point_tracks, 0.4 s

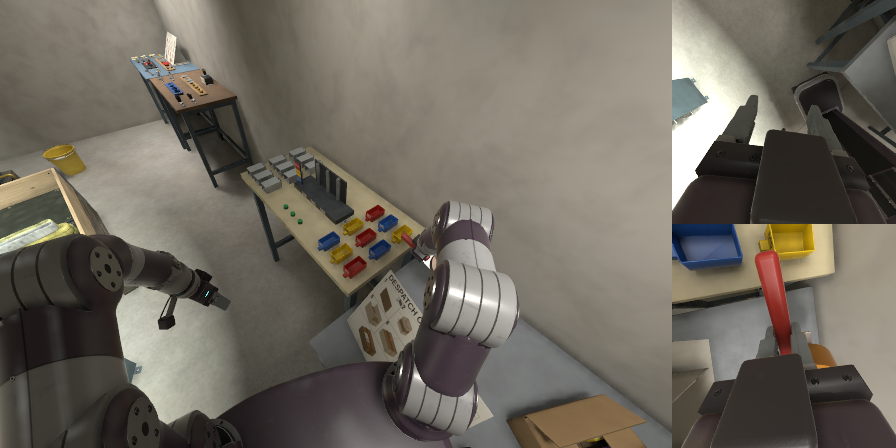R 317 102 931, 16 25 95, 73 -69 5, 22. L -346 213 703, 9 53 84, 93 25 -26, 71. Base. Camera 965, 0 -68 -73
0: (425.8, 245.0, 0.816)
1: (416.0, 254.1, 0.930)
2: (423.9, 246.4, 0.932)
10: (187.2, 285.0, 0.602)
11: (225.6, 304.0, 0.691)
12: (199.6, 293.4, 0.715)
base: (0.000, 0.000, 0.000)

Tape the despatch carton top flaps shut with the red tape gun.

0: (404.6, 227.1, 0.765)
1: (395.3, 223.5, 0.886)
2: (403.6, 219.4, 0.880)
10: (231.4, 251.9, 0.662)
11: (266.0, 269.0, 0.754)
12: (243.6, 255.5, 0.788)
